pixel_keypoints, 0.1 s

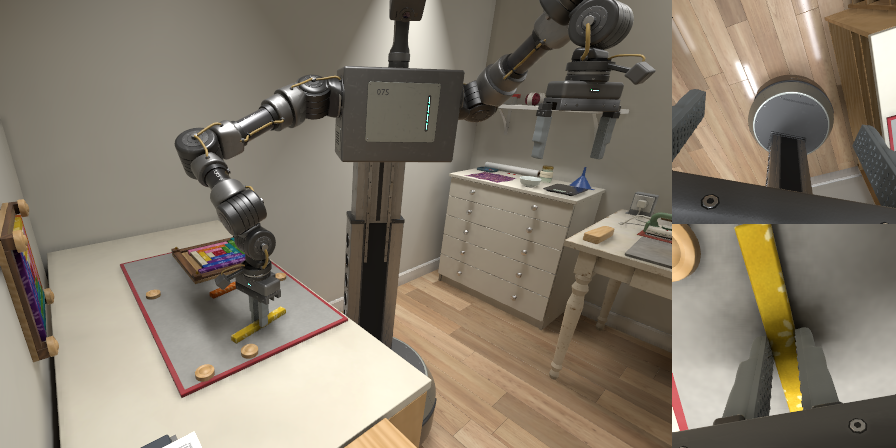R -188 233 879, -2 94 35, -79 -23 57, 19. L 430 -133 659, -3 94 35, -99 2 -12, 110. Base. Camera 562, 3 -94 -35

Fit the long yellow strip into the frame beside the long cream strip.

R420569497425636503420632491 L747287500 B500500500
